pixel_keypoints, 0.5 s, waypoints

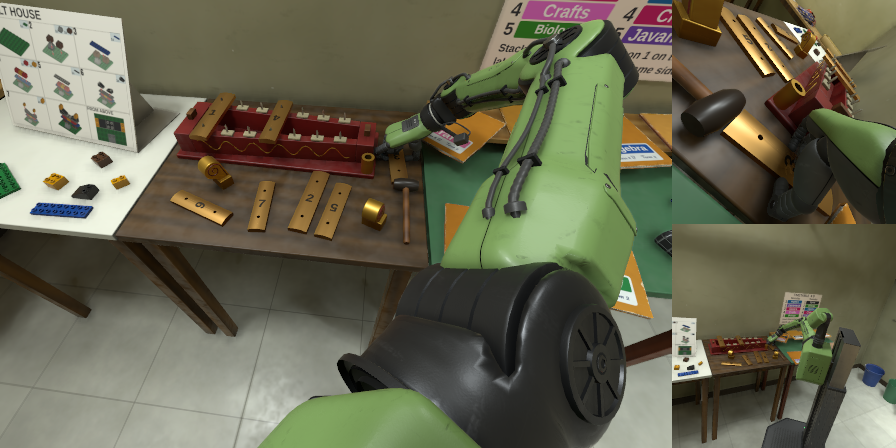R 156 -164 795, 0 44 90, -100 -2 0, 23, tips 16 20 106, 17 73 106, 6 44 74, -10 40 66. Base. Head -46 53. Camera 529, 0 -61 -80

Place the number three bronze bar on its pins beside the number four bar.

R567358504563407503554407503t502522494i503480493m500500494r500500495 B500500500
